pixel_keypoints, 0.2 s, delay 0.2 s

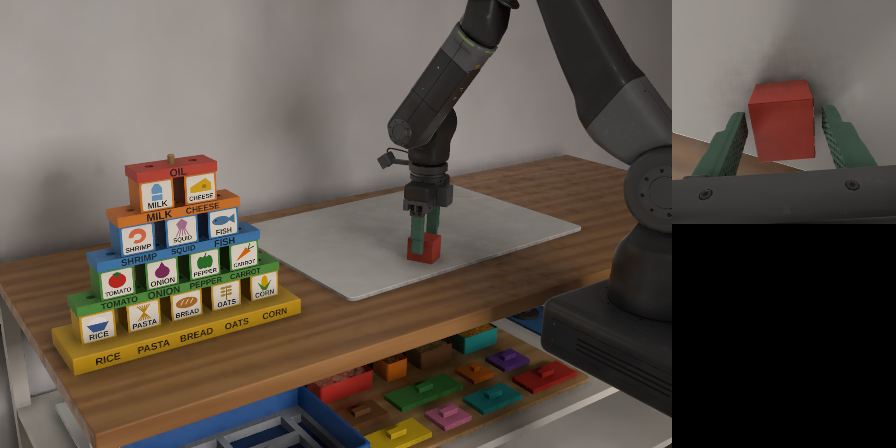R 165 32 1426, -1 94 33, 47 -29 83, 60. Base. Camera 541, 1 -94 -33

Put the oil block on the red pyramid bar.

R590434501583530512591521489 B500500500
